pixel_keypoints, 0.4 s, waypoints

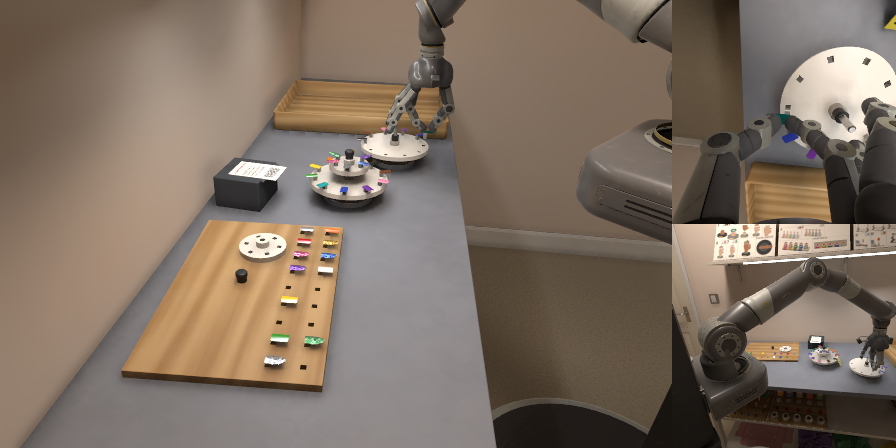R 243 -267 1405, 3 87 50, -100 -2 8, 3, tips 0 -15 176, 30 100 174, 0 11 178, -30 100 174. Base. Camera 580, 2 -87 -50

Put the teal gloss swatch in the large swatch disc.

R592297508591363508585363508t500505498i500500500m500492497r500500500 B500500500
